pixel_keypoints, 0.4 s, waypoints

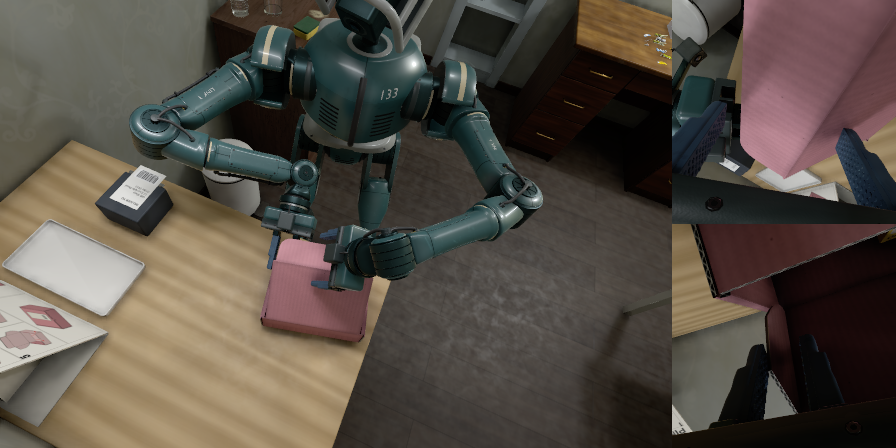R -124 91 764, -23 97 -11, 97 22 -10, 26. L -28 73 712, -55 12 83, -17 95 -25, 88. Base. Camera 1632, 12 -49 -86

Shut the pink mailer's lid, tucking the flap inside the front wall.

R459468528 L521549501481591501490514500 B500500500
